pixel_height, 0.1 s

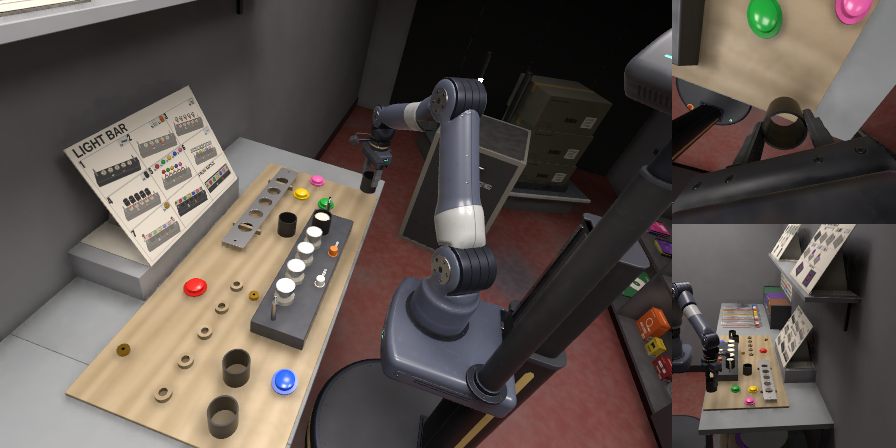R 234 675 1084, 1 100 0, -40 0 92, 55. Base. Camera 795, 11 63 77, 99 -17 0

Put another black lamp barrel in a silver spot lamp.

R368171160500500500486 B500500500
